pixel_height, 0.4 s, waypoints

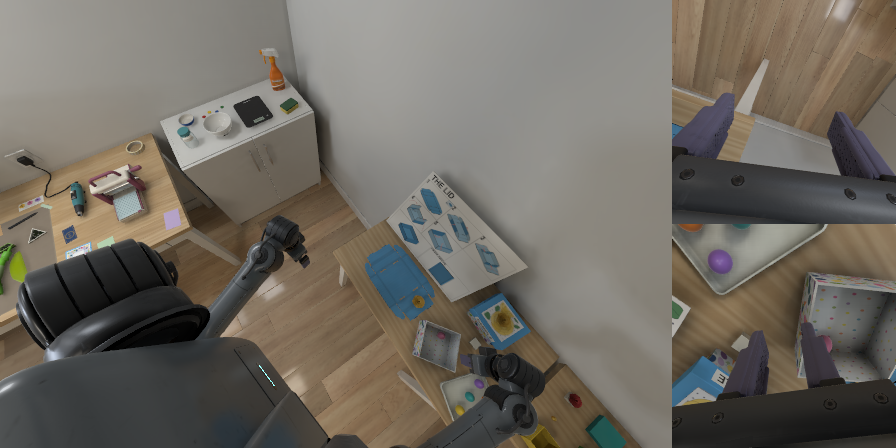R 432 832 -111, 0 100 0, -100 0 9, 34. L -140 756 219, 0 100 0, -71 0 71, 94. Base. Camera 936, 0 92 40, 100 0 0

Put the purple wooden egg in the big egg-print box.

R487382095499470500503 L295253181 B500501500
